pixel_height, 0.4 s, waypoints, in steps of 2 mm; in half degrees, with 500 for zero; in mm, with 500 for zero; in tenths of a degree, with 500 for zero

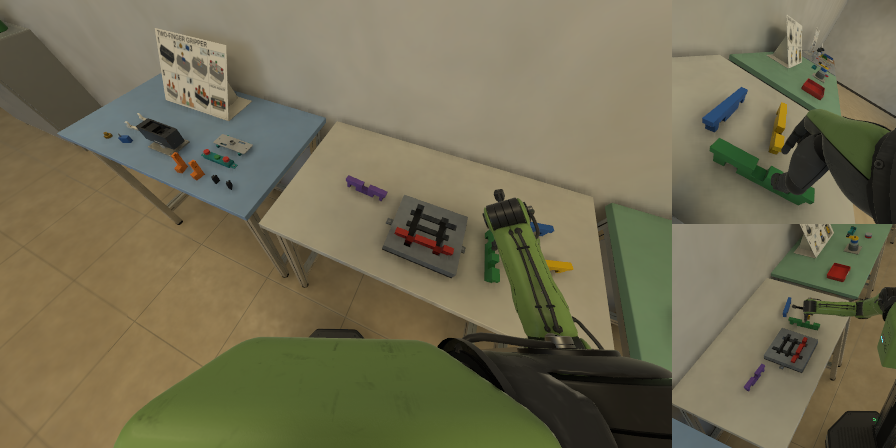R 497 604 274, 8 99 12, 94 -4 -33, 20, tips 14 23 124, 15 71 125, 7 43 74, -10 40 66. Base. Camera 1540, 0 86 51, 100 0 0

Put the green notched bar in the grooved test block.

R494255445502500505499t500500500i500501500m500500499r500500500 B500500500
